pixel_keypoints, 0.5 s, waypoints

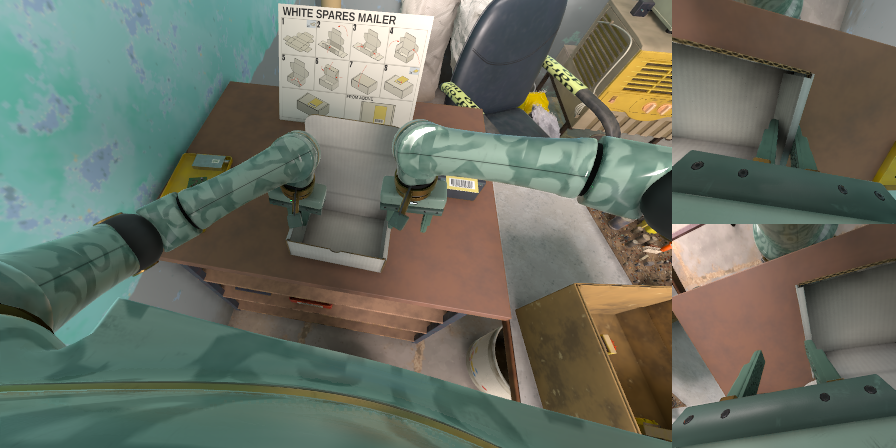R 150 0 589, 12 53 84, -97 -12 21, 56. L -87 -13 660, -8 50 86, -97 -22 3, 17. Base. Head 13 59. Camera 612, 0 -51 -86

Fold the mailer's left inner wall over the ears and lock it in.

R576444501 L458443500456488500468492499 B500500500
